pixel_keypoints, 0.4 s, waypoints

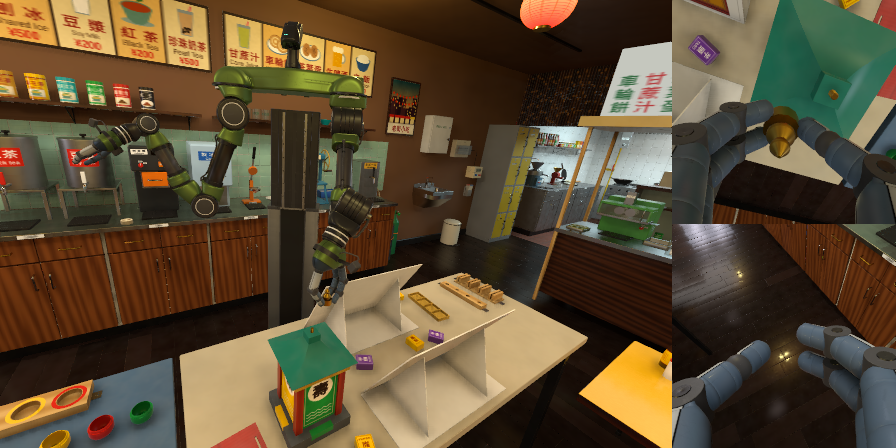R -871 -220 960, -86 51 7, -11 -32 94, 20, tips 0 -19 146, 12 18 146, -12 18 146. L -23 184 696, -7 95 31, -71 17 -69, 17, tips 0 18 145, 12 -16 146, -12 -17 146. Base. Camera 722, 7 -95 -31

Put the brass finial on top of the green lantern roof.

R275375500244404505250402495t500500500i500500500m500500500 L484550458478622464483615455t500488496i500510496m500510496 B500500500
